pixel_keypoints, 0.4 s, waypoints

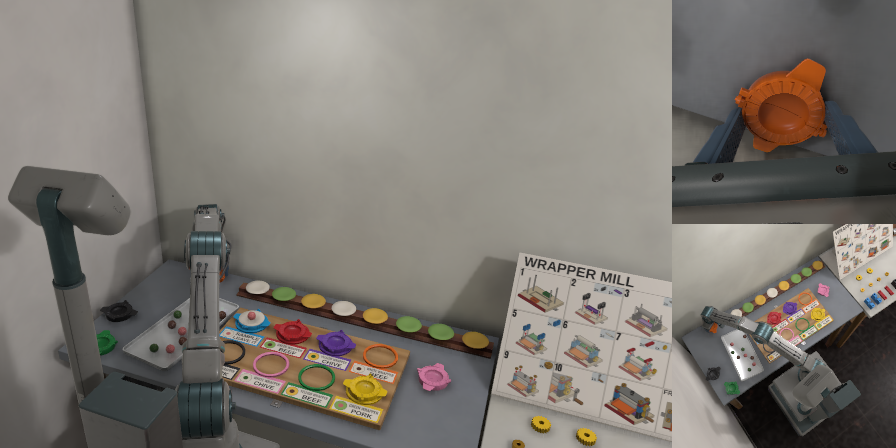R -397 156 1940, -6 81 59, -98 5 -18, 75. Base. Camera 1071, 3 -89 -46

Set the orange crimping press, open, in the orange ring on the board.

R376513488391557488364559489 B500500500
